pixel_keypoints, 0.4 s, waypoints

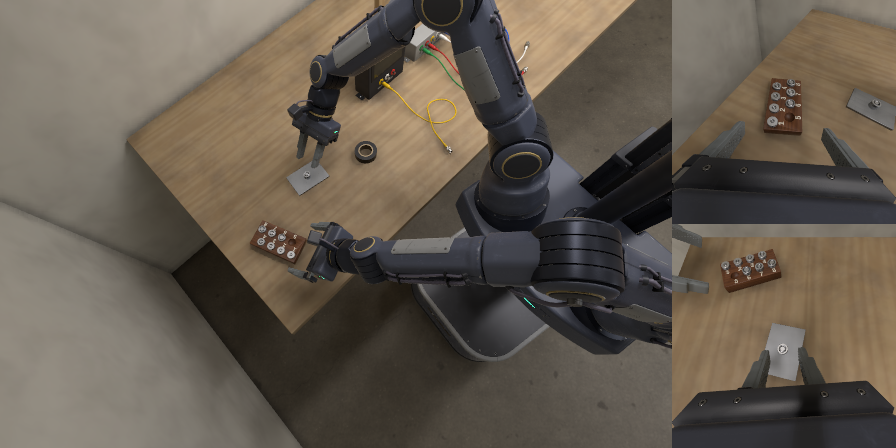R -74 -172 894, -27 72 64, -79 -55 29, 40. L -73 59 810, -63 -4 77, 42 -86 30, 110. Camera 828, -9 -36 -93

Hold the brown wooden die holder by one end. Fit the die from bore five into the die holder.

R482344506 L498543512
